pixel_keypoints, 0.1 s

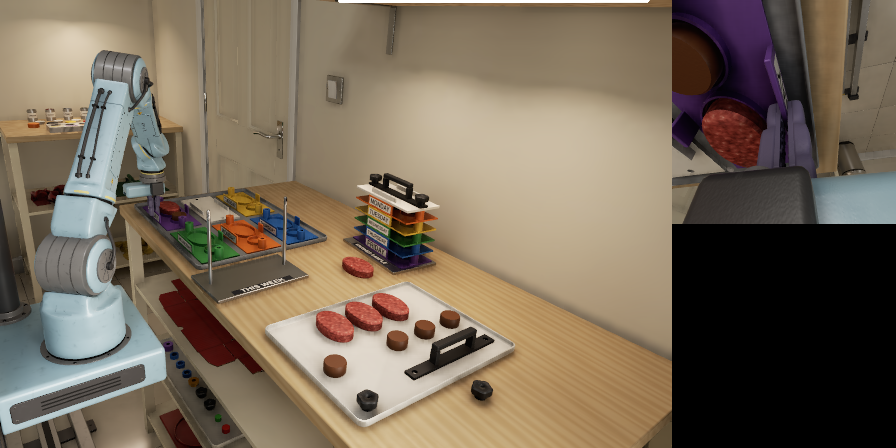R -523 -38 1458, -6 93 35, -80 16 -58, 3. Base. Camera 546, 6 -93 -36

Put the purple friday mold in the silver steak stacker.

R317416499321476497316477501
